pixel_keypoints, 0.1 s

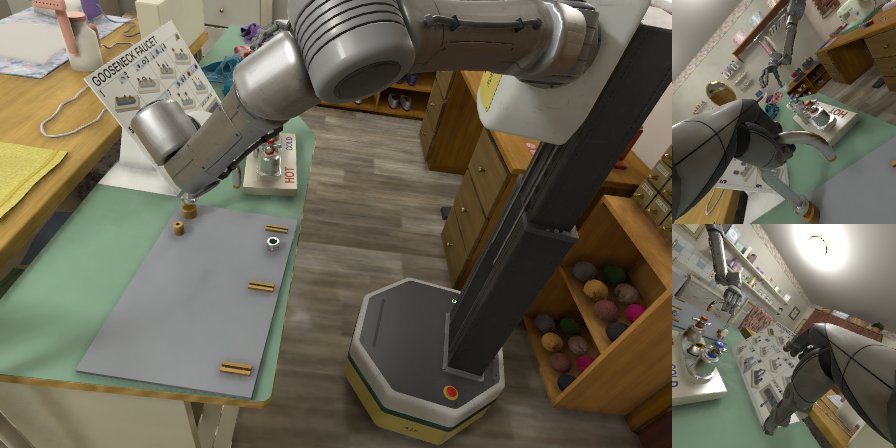R -185 -478 1194, -49 86 13, -44 -11 -89, 104, tips 9 -10 133, 25 112 135, 6 113 135, -11 113 131. L -250 -132 834, -17 46 87, -17 86 -49, 0, tips 19 -51 132, 26 -56 136, 6 -45 130, -11 -52 132. Base. Camera 1479, 12 -75 -66

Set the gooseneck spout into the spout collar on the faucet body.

R456198500t500500500i500500500m500500500r500500500 L379309493384379494386368494t504465478i492530484m500503498r500500500
